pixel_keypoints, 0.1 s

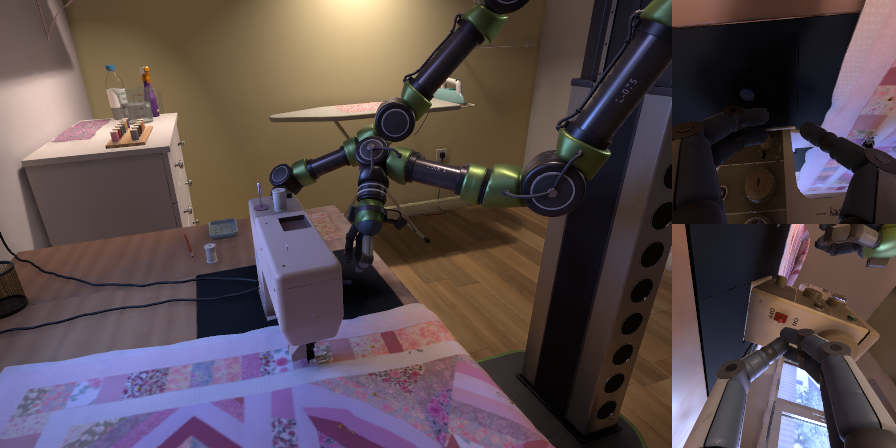R -131 42 1031, 16 47 -87, 38 -84 -38, 0, tips 0 -3 144, 12 5 146, -12 5 146. L 41 93 895, -22 93 28, 14 32 -94, 30, tips 0 24 130, 12 -23 130, -12 -23 130. Camera 515, -4 -91 -40

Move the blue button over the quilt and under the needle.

R443490500t500501499i500499500m500498500 L519481519514567528513549532t500500500i500500500m500500500
